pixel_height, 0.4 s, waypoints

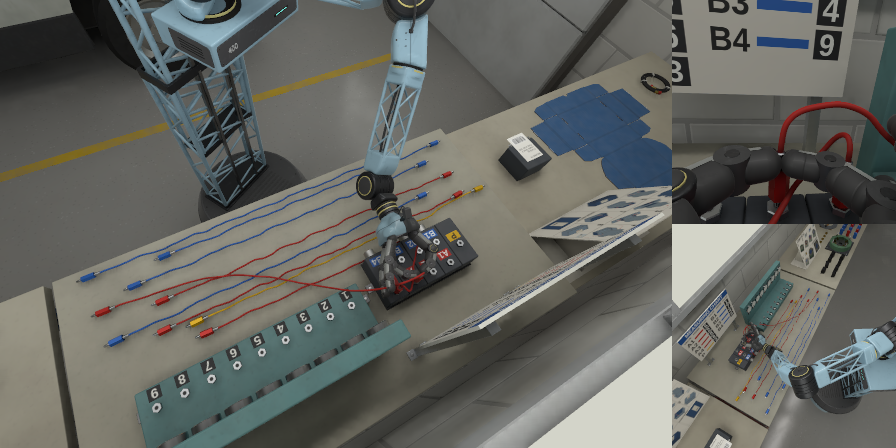R 262 783 252, 37 3 -93, -93 0 -37, 0, tips 0 -14 160, 30 94 177, 0 8 162, -30 93 177. Base. Camera 907, 6 89 44, 100 -6 0

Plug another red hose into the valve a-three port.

R418274119500500501501t500523483i500500500m500466472r500500500 B500500500
